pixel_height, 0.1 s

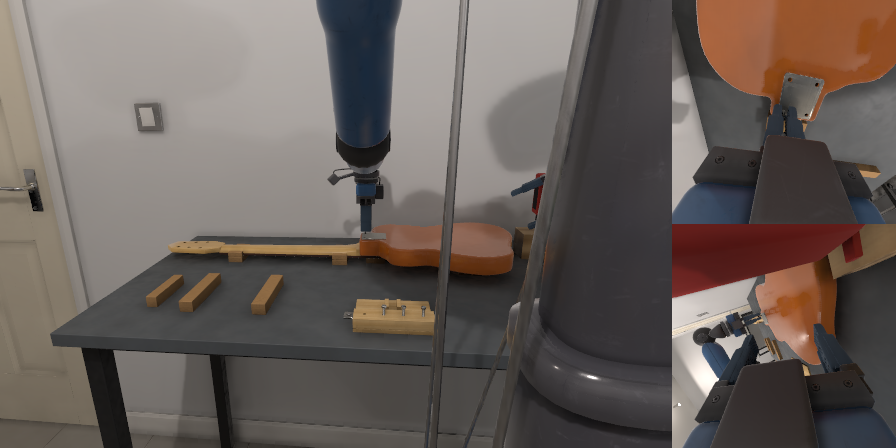R 461 238 945, -78 50 37, 45 87 -22, 81. L 75 299 1030, -1 100 0, -11 0 -99, 8. Base. Camera 391, -1 27 96, 100 2 0

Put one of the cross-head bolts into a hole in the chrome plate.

R524207154 L365228085500500500492 B500500500
